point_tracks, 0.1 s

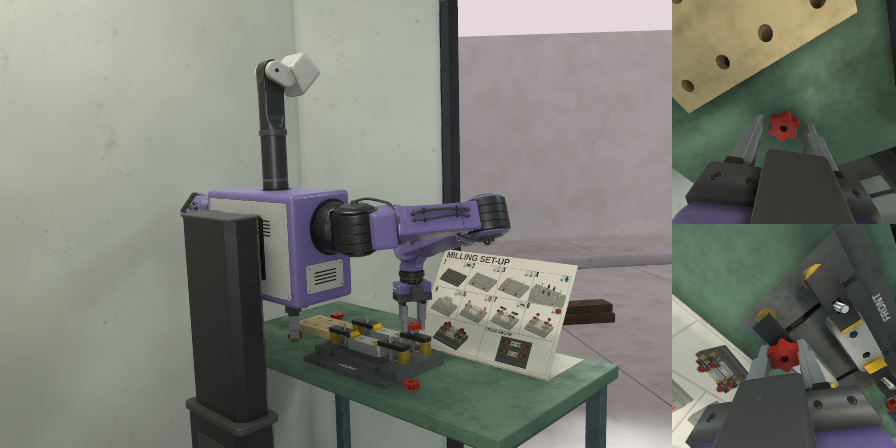R 208 275 1710, 4 99 13, -97 7 -23, 38. L -128 331 1944, 4 99 13, 8 13 -99, 56. Base. Camera 613, -4 -99 -13
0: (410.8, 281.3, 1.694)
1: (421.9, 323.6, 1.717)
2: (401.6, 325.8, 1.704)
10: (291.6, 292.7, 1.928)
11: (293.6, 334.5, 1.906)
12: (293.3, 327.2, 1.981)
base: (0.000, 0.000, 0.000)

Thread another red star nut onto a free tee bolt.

0: (411.0, 281.9, 1.694)
1: (415.5, 324.9, 1.712)
2: (408.4, 325.7, 1.708)
10: (291.8, 296.2, 1.929)
11: (293.7, 338.1, 1.908)
12: (293.5, 330.6, 1.983)
